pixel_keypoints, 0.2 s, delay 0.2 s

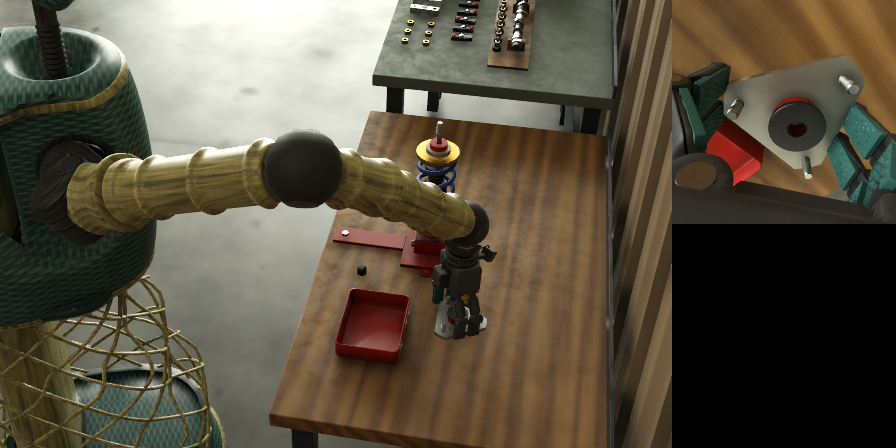R 235 180 1992, -1 78 62, 31 60 -74, 94. Base. Camera 1490, 0 -78 -63

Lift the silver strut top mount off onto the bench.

R620616519606656515625707521 B500500500
